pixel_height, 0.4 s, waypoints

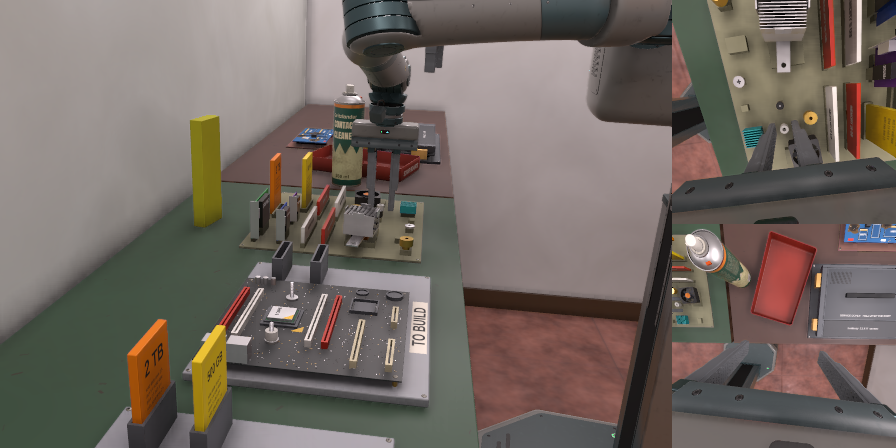R 247 141 1634, 0 100 0, 27 0 96, 128. L 105 386 1252, 0 100 0, -99 0 14, 29. Base. Camera 411, 1 33 95, 100 -3 0

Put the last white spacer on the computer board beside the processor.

R433064270 L380202025500500500471 B500500500
